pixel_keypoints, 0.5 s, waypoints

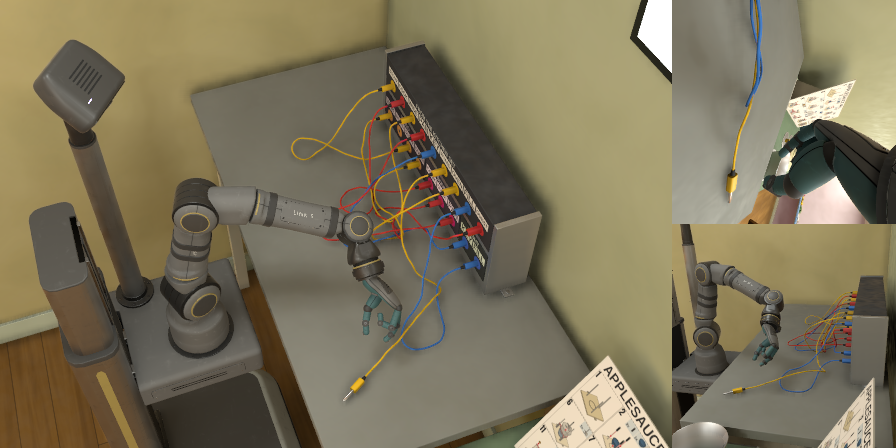R 82 219 1746, -30 95 12, 93 31 -21, 18, tips 12 18 105, 13 61 105, 5 36 62. Base. Camera 1580, -2 -64 -77

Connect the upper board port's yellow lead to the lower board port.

R562625497525691505541710499t500500500i500500501m500500500
